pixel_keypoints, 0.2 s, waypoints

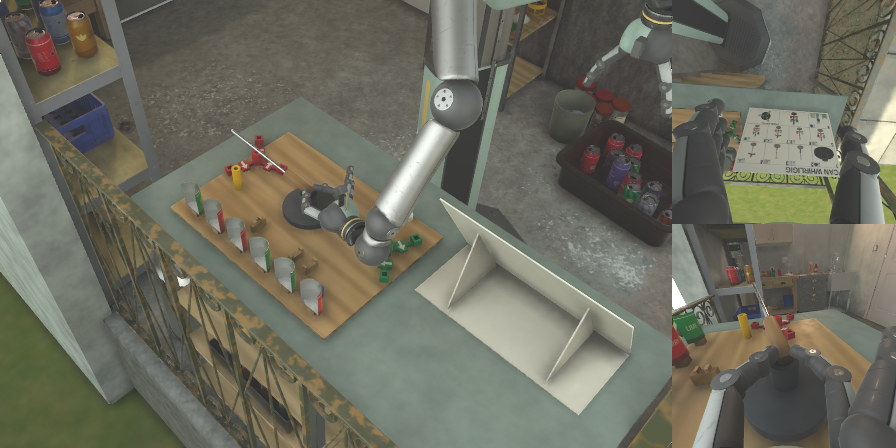R -54 -76 1609, -57 -55 61, 82 -43 37, 11, tips 0 -15 145, 23 103 129, 0 14 147, -23 102 129. L 550 -249 1275, 0 67 75, 70 53 -48, 126, tips 0 76 145, 23 -74 147, 0 -74 147, -23 -74 147. Camera 1232, 0 -67 -75

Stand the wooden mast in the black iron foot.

R505491501473453502480448499t500502500i500500500m500496499r500499501 L813217500827327500757276499
